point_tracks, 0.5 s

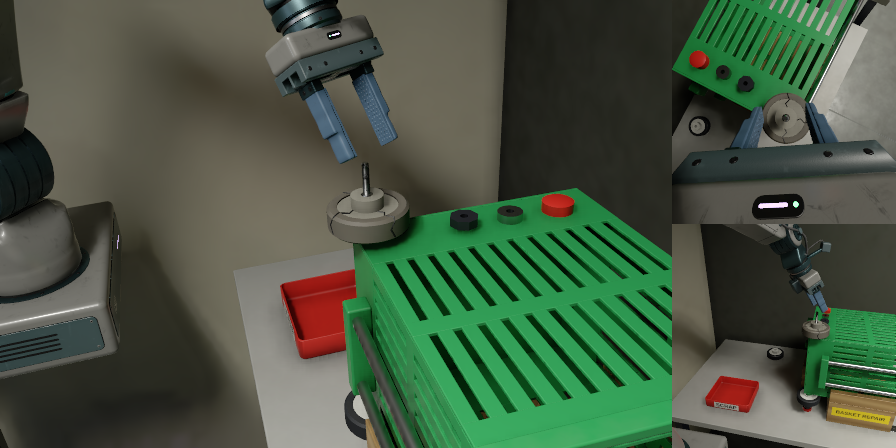R 30 -86 675, 43 90 6, -71 37 -60, 52. Base. Camera 691, -7 -88 -47
0: (314.2, 32.3, 0.668)
1: (387.1, 129.5, 0.697)
2: (339.4, 150.3, 0.654)
base: (0.000, 0.000, 0.000)

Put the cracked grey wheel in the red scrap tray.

0: (318.4, 77.8, 0.690)
1: (388.9, 170.3, 0.719)
2: (342.8, 193.0, 0.676)
